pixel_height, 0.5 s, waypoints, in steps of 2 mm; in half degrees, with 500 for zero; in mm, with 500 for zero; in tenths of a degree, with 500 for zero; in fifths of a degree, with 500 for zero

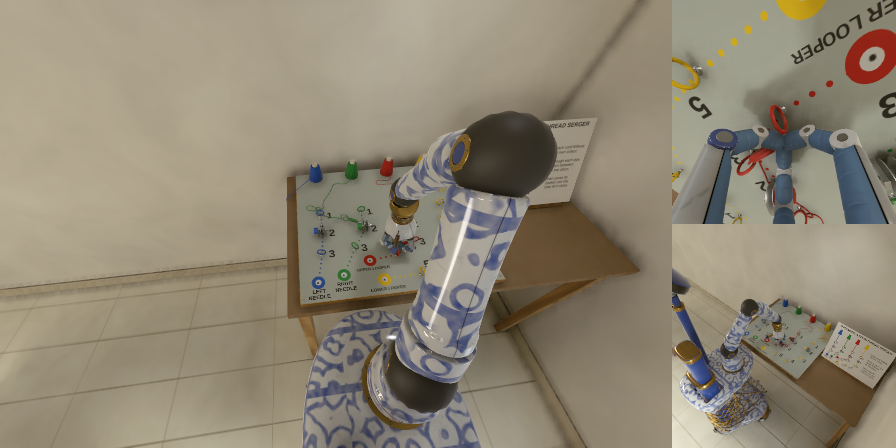R 204 664 441, 13 99 3, -63 6 78, 0, tips 0 -8 133, 7 4 133, -7 4 133. Base. Head -6 51. Camera 1456, 0 78 62, 100 0 0

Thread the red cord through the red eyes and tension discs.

R398243400t500503498i497498498m505497496 B500500500 E501500
